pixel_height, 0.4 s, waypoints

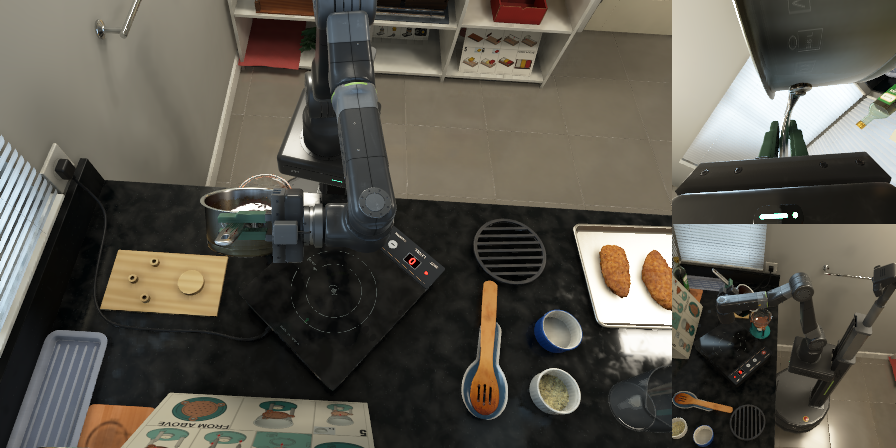R -156 624 321, -100 -1 -2, 0 71 -70, 13. Base. Camera 1010, 2 89 46, 100 -3 0

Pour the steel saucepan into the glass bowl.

R226217391485500499487 B500500500
